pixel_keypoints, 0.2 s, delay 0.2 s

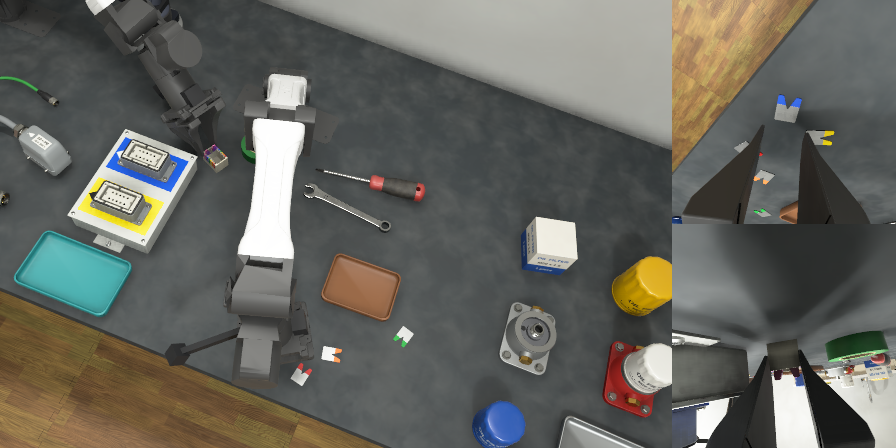R -235 -140 1147, 46 79 40, 69 -60 40, 26. L -124 196 966, 8 44 89, -16 -88 45, 35. Camera 998, 11 -46 -88

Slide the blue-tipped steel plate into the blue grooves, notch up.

R333296500362392502378375498 L402659514418667512422715515
